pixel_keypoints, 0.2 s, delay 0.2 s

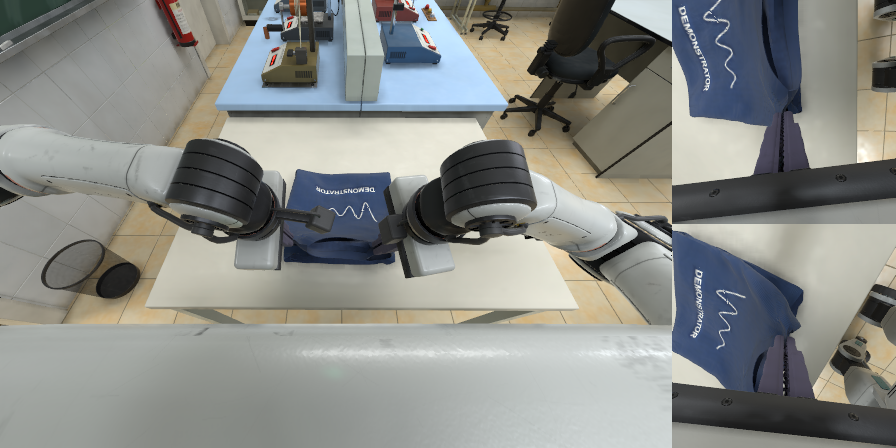R 86 44 435, -15 29 94, 18 95 -27, 3. L -98 30 440, 0 24 97, -1 97 -24, 2. Base. Head 0 58. Camera 1319, 0 -53 -85

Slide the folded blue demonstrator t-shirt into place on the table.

R569530555542540540543552545 L434522557451541546452529541 B500500500
